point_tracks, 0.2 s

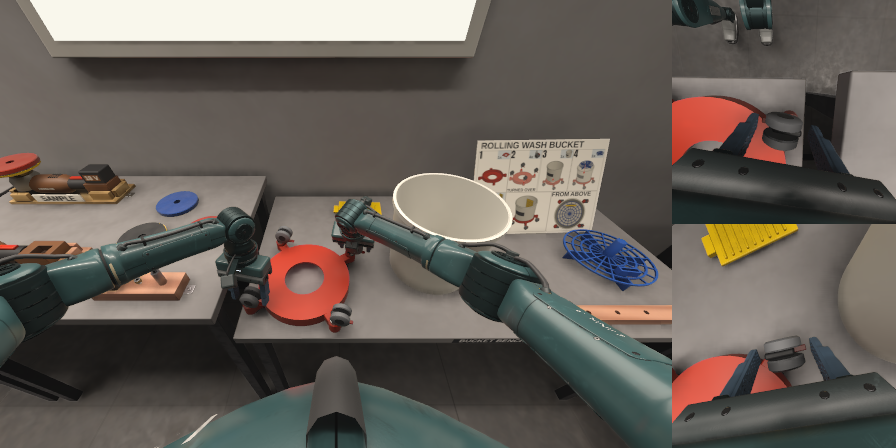R 58 66 753, 10 40 91, 98 14 -17, 69. L -212 179 622, -4 85 53, -98 -15 16, 69. Base. Head 0 42. Camera 629, 0 -74 -67
0: (352.7, 230.0, 0.644)
1: (339.7, 242.6, 0.761)
2: (369.1, 247.3, 0.746)
10: (241.8, 257.6, 0.559)
11: (232.8, 291.9, 0.629)
12: (266.1, 298.8, 0.615)
base: (0.000, 0.000, 0.000)
head: (0.001, 0.734)

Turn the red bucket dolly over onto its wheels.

0: (352.6, 227.1, 0.626)
1: (339.3, 240.5, 0.743)
2: (369.4, 245.2, 0.728)
10: (239.1, 245.9, 0.542)
11: (230.6, 282.6, 0.612)
12: (264.8, 289.2, 0.598)
head: (0.001, 0.732)
